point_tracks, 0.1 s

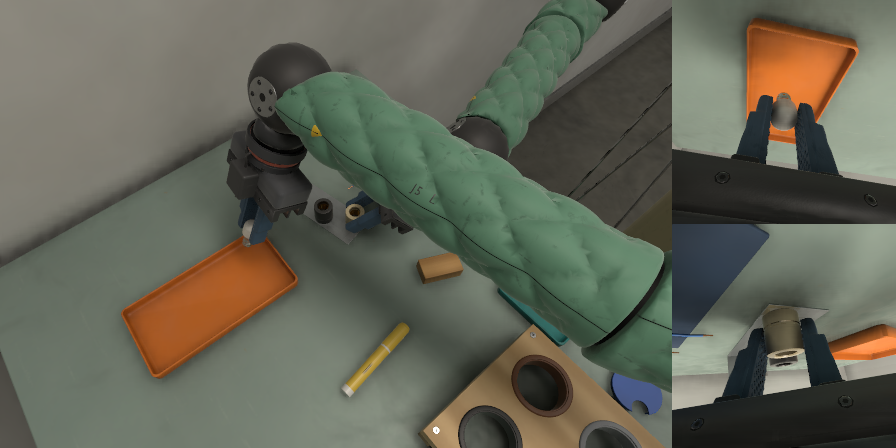R 30 -14 663, -67 36 65, -3 86 -51, 30. L -112 4 564, -33 67 67, 57 70 -43, 21. Camera 586, -1 -51 -86
0: (414.6, 181.9, 0.586)
1: (354.2, 201.2, 0.676)
2: (354.1, 227.9, 0.651)
10: (271.7, 156.5, 0.484)
11: (259.2, 236.8, 0.555)
12: (244.3, 215.2, 0.573)

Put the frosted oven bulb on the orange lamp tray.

0: (414.6, 182.3, 0.586)
1: (354.1, 209.2, 0.669)
2: (354.1, 219.9, 0.659)
10: (257.7, 181.6, 0.494)
11: (233.2, 259.0, 0.554)
12: (221.1, 239.8, 0.569)
